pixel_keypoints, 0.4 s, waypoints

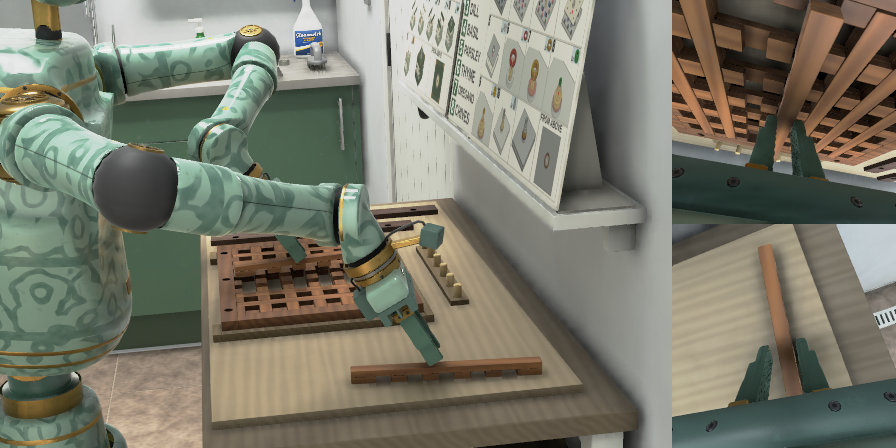R 119 157 1419, 54 81 24, 0 28 -96, 28. L -62 43 1768, 57 77 28, -12 -27 96, 17. Base. Camera 606, -5 -96 -28

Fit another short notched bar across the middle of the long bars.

R544588503 L415458503459544497460549506 B500500500
